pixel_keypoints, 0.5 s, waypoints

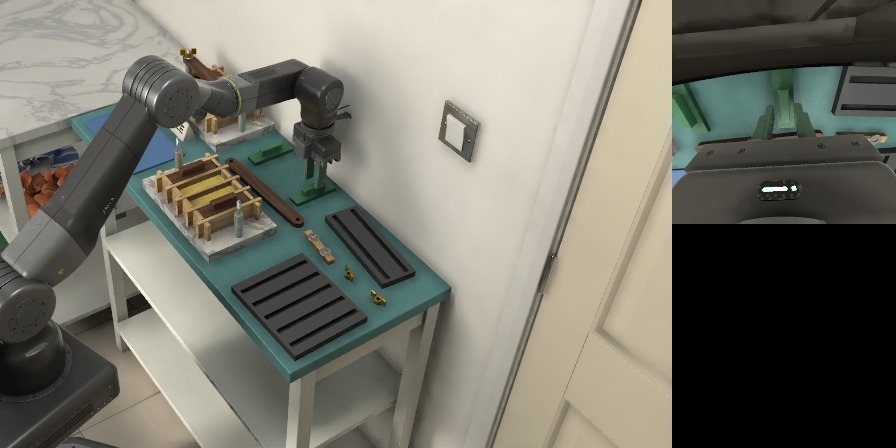R -48 -100 1893, -8 75 66, 61 56 -56, 28. Base. Camera 1234, 7 -74 -66

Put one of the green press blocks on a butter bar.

R480376508471433508483451508 B500500500
